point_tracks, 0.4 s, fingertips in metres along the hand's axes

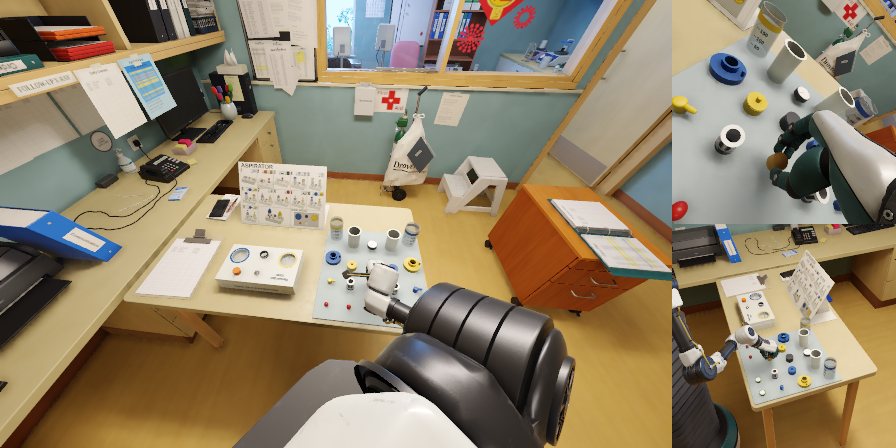R 128 212 832, 0 71 71, 11 -70 70, 18, tips 15 29 124, 24 62 125, 6 62 125, -10 40 60, -21 40 54. Base. Head -43 45. Camera 1561, 0 -71 -71
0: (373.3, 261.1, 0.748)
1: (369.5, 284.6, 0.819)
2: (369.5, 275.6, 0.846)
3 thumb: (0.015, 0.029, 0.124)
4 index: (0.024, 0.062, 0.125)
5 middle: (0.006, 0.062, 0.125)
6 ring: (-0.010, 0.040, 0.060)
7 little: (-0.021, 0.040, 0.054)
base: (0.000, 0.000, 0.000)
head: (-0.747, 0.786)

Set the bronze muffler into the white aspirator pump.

0: (348.7, 246.1, 0.728)
1: (347.5, 269.8, 0.804)
2: (347.2, 264.4, 0.821)
3 thumb: (0.016, 0.041, 0.120)
4 index: (0.023, 0.055, 0.123)
5 middle: (0.006, 0.057, 0.123)
6 ring: (-0.010, 0.041, 0.057)
7 little: (-0.021, 0.041, 0.052)
